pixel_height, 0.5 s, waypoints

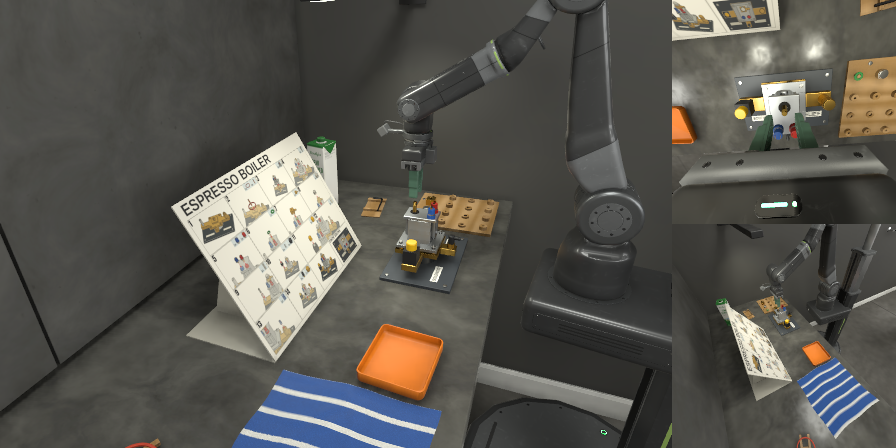R 180 467 1059, 0 100 0, 39 0 92, 31. Base. Camera 664, -2 46 89, 100 4 0

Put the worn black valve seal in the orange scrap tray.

R414208144 B500500500
